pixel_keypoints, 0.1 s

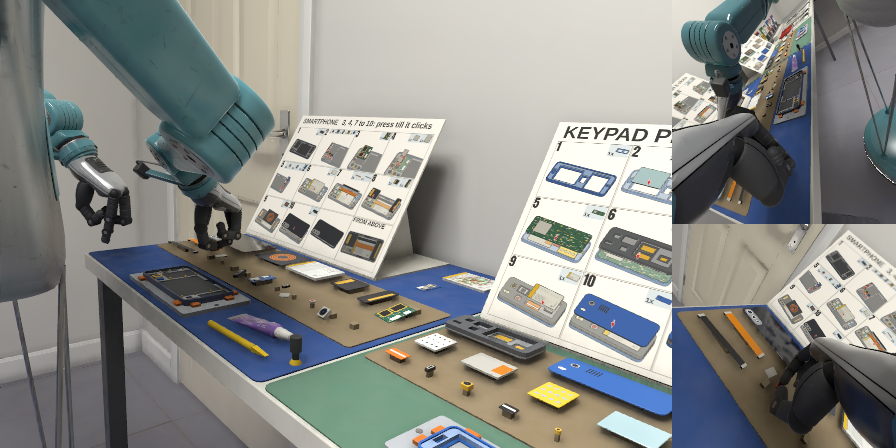R -209 49 951, -7 97 24, 58 -16 80, 0, tips 17 36 106, 19 54 108, 7 43 69. L -397 20 919, -4 98 19, -96 -9 26, 0, tips 21 -44 80, 17 -48 124, 6 -44 75. Base. Camera 252, 4 -98 -19

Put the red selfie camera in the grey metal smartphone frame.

R391444482380541495389538494t500503499i500498499m500500500 L267412500t500500500i500500501m501500500 B500500500
